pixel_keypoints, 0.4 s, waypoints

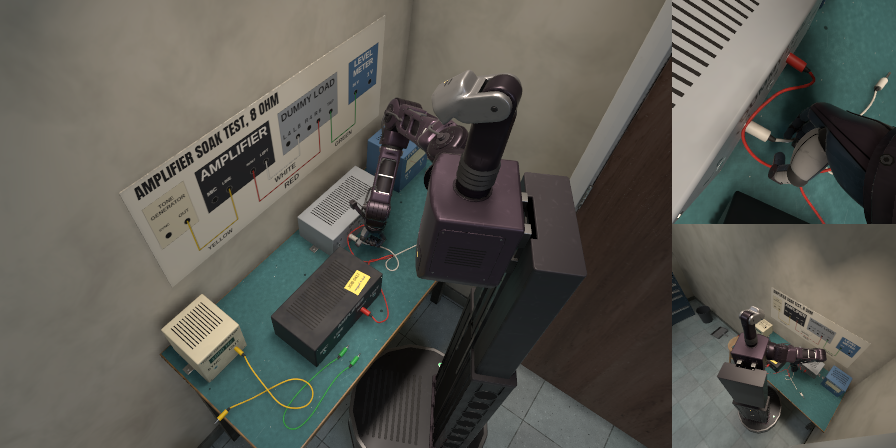R 81 69 1475, -49 74 47, 58 -12 80, 12, tips 14 22 90, 14 57 92, 6 36 62, -8 34 56, -18 33 50. Base. Camera 1234, -2 -63 -78

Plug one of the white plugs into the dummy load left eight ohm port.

R544489500523531502526530497t501504500i501492500m500500499r500500500l500500499 B500500500
